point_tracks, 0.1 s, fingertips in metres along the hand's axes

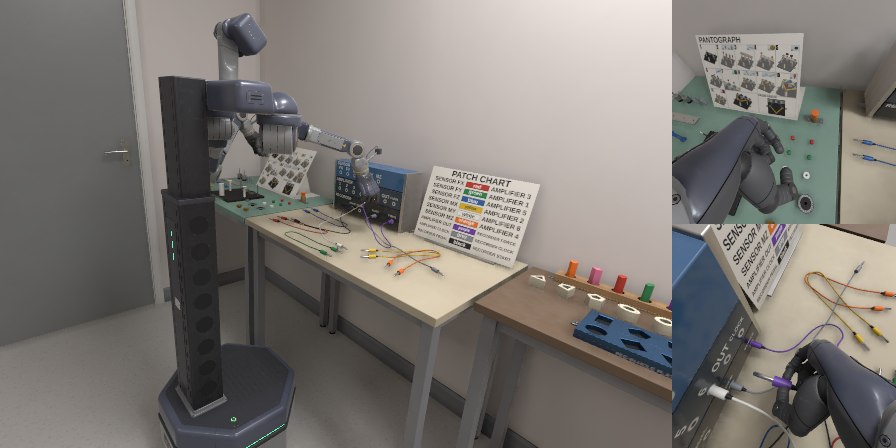R 141 -102 1515, -5 57 82, 56 70 -45, 1, tips 18 35 106, 18 58 107, 7 45 63, -10 44 56, -22 42 51. L -352 -327 1763, 30 95 4, -22 11 -97, 11, tips 17 -29 106, 17 -65 108, 7 -44 74, -10 -40 66, -22 -39 59. Base. Camera 496, 6 -95 -30
0: (371.9, 180.1, 1.416)
1: (366.6, 197.3, 1.519)
2: (369.6, 200.6, 1.510)
3 thumb: (0.018, 0.035, 0.106)
4 index: (0.018, 0.058, 0.107)
5 middle: (0.007, 0.045, 0.063)
6 ring: (-0.010, 0.044, 0.056)
7 little: (-0.022, 0.042, 0.051)
10: (256.5, 133.6, 1.758)
11: (262.7, 156.7, 1.748)
12: (265.3, 157.1, 1.778)
13 thumb: (0.017, -0.029, 0.106)
14 index: (0.017, -0.065, 0.108)
15 middle: (0.007, -0.044, 0.074)
16 ring: (-0.010, -0.040, 0.066)
17 little: (-0.022, -0.039, 0.059)
base: (0.000, 0.000, 0.000)

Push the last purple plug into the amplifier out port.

0: (376.3, 185.3, 1.443)
1: (371.0, 201.9, 1.546)
2: (373.7, 205.0, 1.537)
3 thumb: (0.020, 0.046, 0.100)
4 index: (0.020, 0.048, 0.102)
5 middle: (0.007, 0.045, 0.062)
10: (256.5, 133.5, 1.758)
11: (262.7, 156.6, 1.748)
12: (265.4, 157.1, 1.778)
14 index: (0.018, -0.065, 0.107)
15 middle: (0.006, -0.044, 0.074)
17 little: (-0.021, -0.039, 0.059)
